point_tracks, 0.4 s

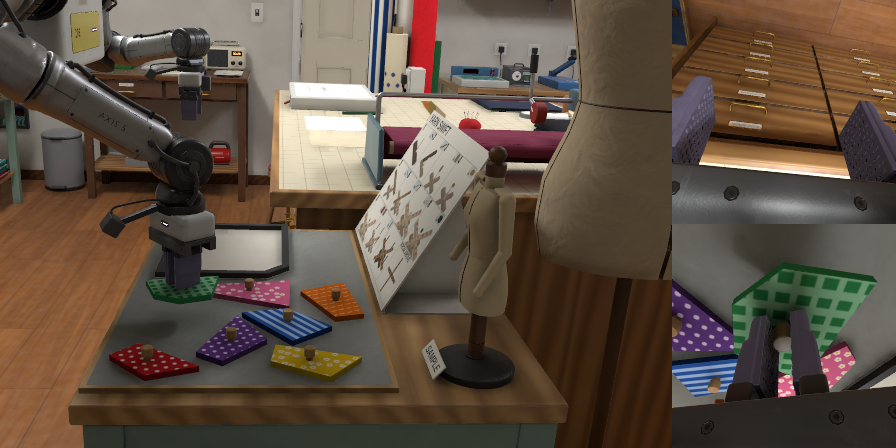R -224 77 1053, -4 95 30, -70 -24 67, 13. L -369 -286 1841, -4 95 30, -7 -30 95, 94. Base. Camera 482, 4 -95 -30
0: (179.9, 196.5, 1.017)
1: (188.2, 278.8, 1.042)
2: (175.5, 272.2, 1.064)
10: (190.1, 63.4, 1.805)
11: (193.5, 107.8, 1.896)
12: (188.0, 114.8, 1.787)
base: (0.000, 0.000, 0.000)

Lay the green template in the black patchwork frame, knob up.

0: (214.3, 173.6, 1.097)
1: (220.5, 248.7, 1.130)
2: (208.9, 246.8, 1.136)
10: (190.2, 63.3, 1.806)
11: (193.6, 107.7, 1.896)
12: (188.1, 114.7, 1.788)
